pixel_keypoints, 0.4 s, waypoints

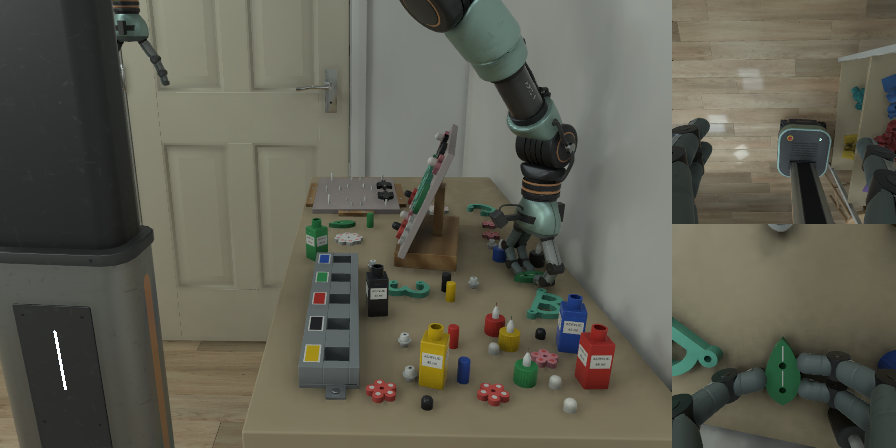R 330 95 988, 1 94 34, -30 -32 90, 23, tips 0 -22 129, 12 18 130, -12 18 130. L -482 -346 1391, 0 94 33, 100 3 -9, 126, tips 0 75 145, 12 -74 147, -12 -74 147. Base. Camera 420, 0 -94 -33

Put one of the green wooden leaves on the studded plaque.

R699445500695551506688542494t500504498i500496499m500496499 L293204500328283500270283500 B500500500
